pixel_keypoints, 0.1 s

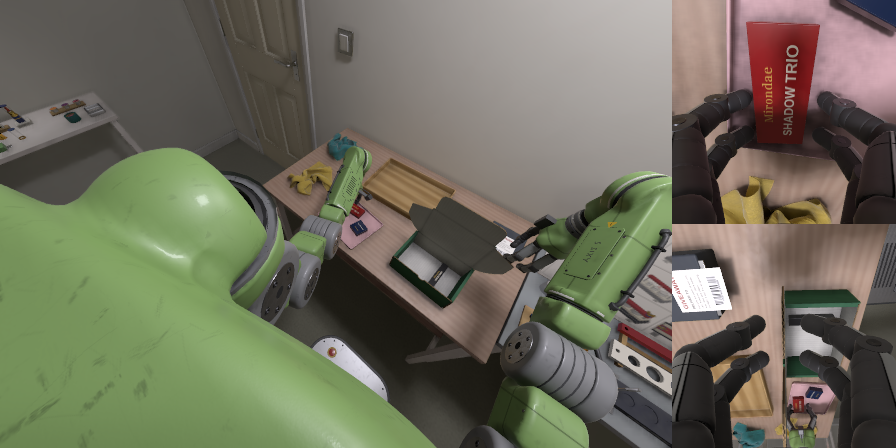R 472 80 578, -10 47 88, -70 60 -39, 29, tips 18 -23 147, 18 22 146, -18 22 146, -18 -22 146. L 50 -81 948, -8 50 86, -65 63 -42, 56, tips 18 36 147, 18 -36 147, -18 -36 147, -18 36 147. Base. Camera 763, 0 -56 -83

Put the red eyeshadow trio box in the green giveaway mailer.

R726515500685534503676555497t500500500i500500500m500500500r500500500 L515443501506477503515463498t500494500i500505500m500505500r500495500 B500500500
